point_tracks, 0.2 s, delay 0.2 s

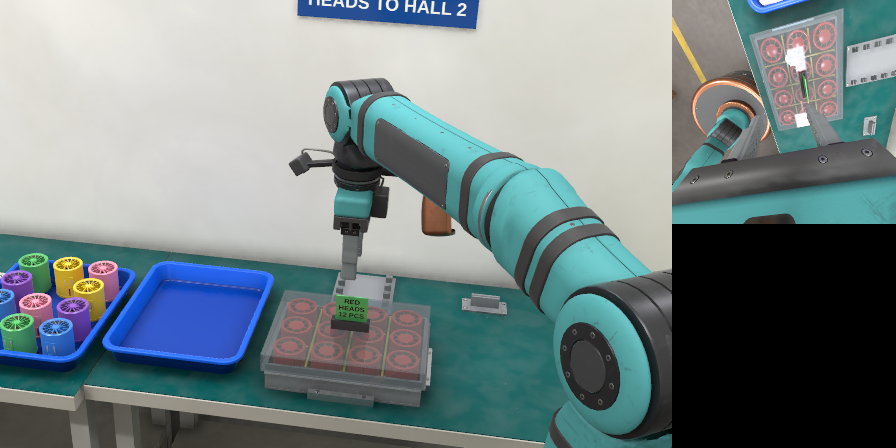R 23 51 1212, -5 89 45, 14 -44 89, 60. Camera 806, 4 -89 -45
0: (355.9, 182.1, 1.158)
1: (347.7, 271.9, 1.176)
2: (354.4, 245.3, 1.247)

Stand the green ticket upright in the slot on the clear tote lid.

done
